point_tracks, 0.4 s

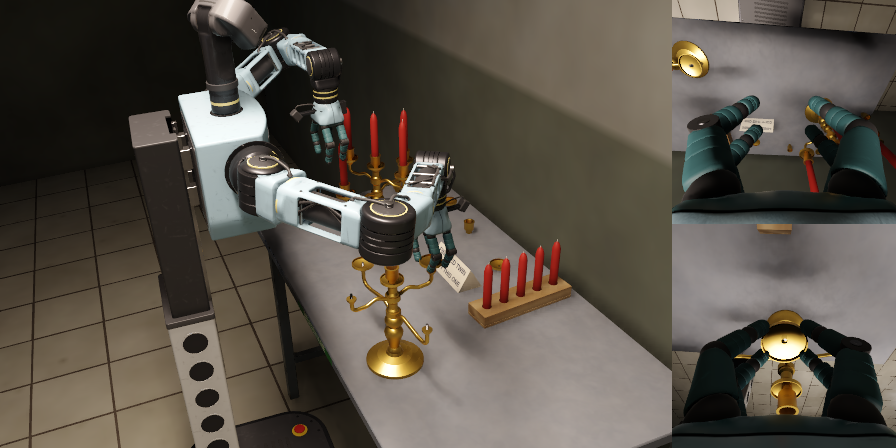R 209 77 1512, 6 87 49, 44 42 -80, 30, tips 19 -22 130, 19 24 131, -19 26 131, -19 -25 131. L -14 -177 1702, 7 87 50, -40 -43 81, 50, tips 19 33 131, 19 -33 131, -19 -33 131, -19 33 131. Base. Camera 1828, -7 -87 -50
0: (430.9, 209.9, 1.454)
1: (424.3, 253.0, 1.532)
2: (436.9, 263.5, 1.492)
3: (0.019, -0.022, 0.130)
4: (0.019, 0.024, 0.131)
5: (-0.019, 0.026, 0.131)
6: (-0.019, -0.025, 0.131)
10: (325.6, 104.5, 1.642)
11: (323.7, 146.0, 1.730)
12: (334.8, 155.9, 1.673)
13: (0.019, 0.033, 0.131)
14: (0.019, -0.033, 0.131)
15: (-0.019, -0.033, 0.131)
16: (-0.019, 0.033, 0.131)
base: (0.000, 0.000, 0.000)

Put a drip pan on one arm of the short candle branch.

0: (431.9, 210.3, 1.454)
1: (427.1, 254.8, 1.527)
2: (436.1, 262.3, 1.498)
3: (0.019, -0.012, 0.127)
4: (0.019, 0.005, 0.124)
5: (-0.019, 0.006, 0.124)
6: (-0.019, -0.006, 0.124)
10: (325.4, 104.5, 1.642)
11: (323.7, 146.0, 1.730)
12: (334.8, 155.9, 1.673)
14: (0.019, -0.034, 0.131)
15: (-0.019, -0.034, 0.131)
16: (-0.019, 0.034, 0.131)
